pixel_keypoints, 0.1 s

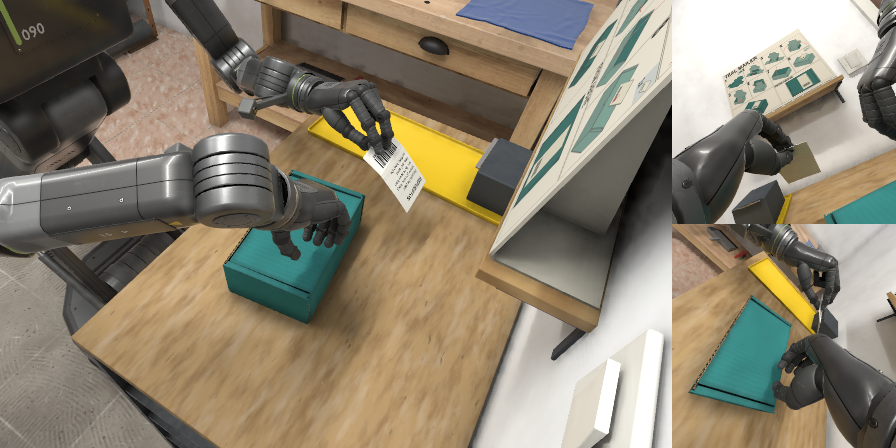R -46 28 603, 1 69 72, 54 -61 58, 21, tips 16 31 123, 21 66 124, 4 67 124, -13 70 122, -27 72 110. L 63 -117 668, 61 79 2, -49 36 80, 0, tips 15 -42 124, 23 -52 125, 6 -53 125, -10 -43 56, -22 -42 51. Base. Camera 611, 7 -63 -77

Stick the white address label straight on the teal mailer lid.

R458427500455547495475512504t499493501i500503501m500502501r500500500l500500500 L458302472506403472512392471t501488496i498507497m500506497r500500500l500500500 B500500500
